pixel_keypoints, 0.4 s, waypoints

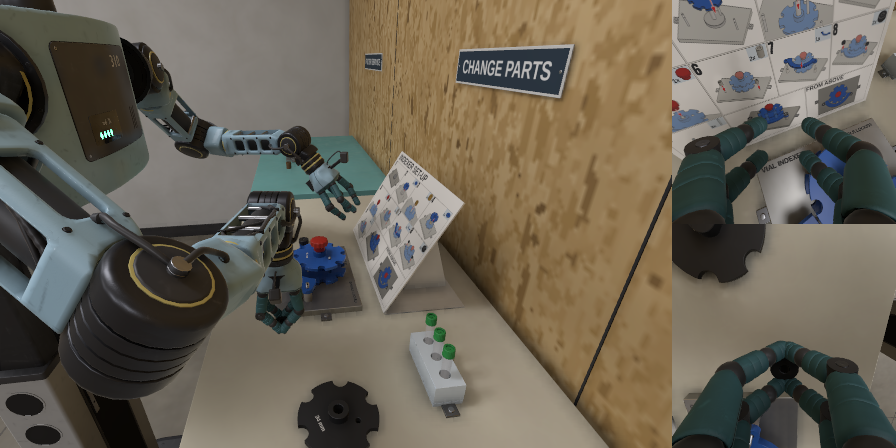R -101 180 645, 1 91 42, -99 6 -11, 0, tips 19 -2 130, 19 4 130, -19 4 130, -19 -3 130. L 34 -42 914, 63 75 18, -26 43 -87, 31, tips 19 24 131, 19 -23 131, -19 -24 131, -19 23 131. Base. Camera 1378, -1 -90 -44

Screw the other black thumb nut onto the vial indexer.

R464496663472569653462570653t499507496i500488494m500488494r500512494 L483422500510479503514470496t500499500i500500500m500500500r500500500 B500500500
